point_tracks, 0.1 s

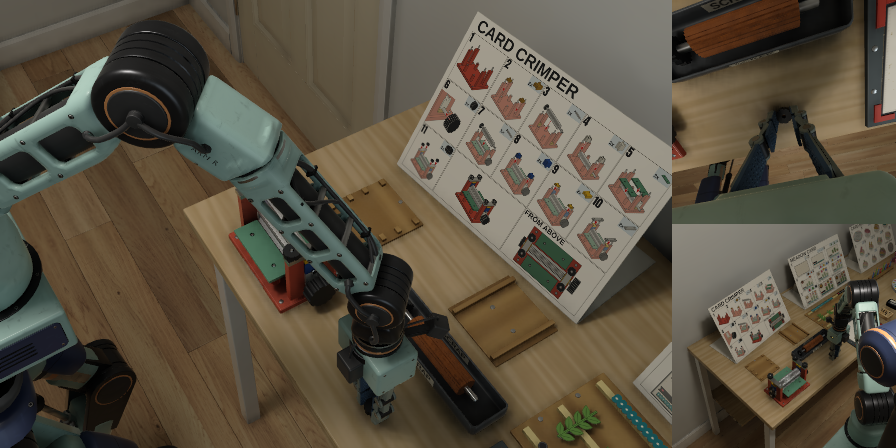R 52 250 1179, 0 62 79, 53 66 -53, 24. Base. Camera 1104, 1 -62 -78
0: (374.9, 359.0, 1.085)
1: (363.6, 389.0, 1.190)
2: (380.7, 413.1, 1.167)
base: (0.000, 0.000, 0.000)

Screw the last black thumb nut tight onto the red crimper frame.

0: (375.0, 356.3, 1.079)
1: (368.2, 392.9, 1.179)
2: (376.4, 404.4, 1.168)
